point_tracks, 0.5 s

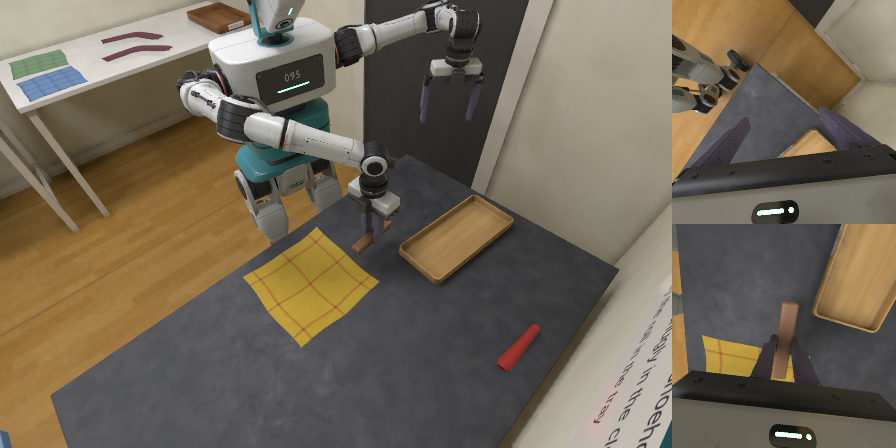R 100 31 984, 6 68 73, 71 49 -51, 26. L 336 -329 1098, 5 67 74, 100 -4 -3, 128. Base. Camera 836, -5 -67 -74
0: (372.2, 202.9, 0.896)
1: (365.0, 230.1, 0.996)
2: (377.8, 238.6, 0.973)
10: (452.5, 77.2, 1.009)
11: (469.3, 114.2, 1.095)
12: (420.5, 116.5, 1.100)
base: (0.000, 0.000, 0.000)

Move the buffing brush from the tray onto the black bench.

0: (329.2, 216.1, 0.867)
1: (329.4, 245.0, 0.961)
2: (334.5, 249.2, 0.950)
10: (452.5, 77.2, 1.009)
11: (469.3, 114.2, 1.095)
12: (420.5, 116.5, 1.099)
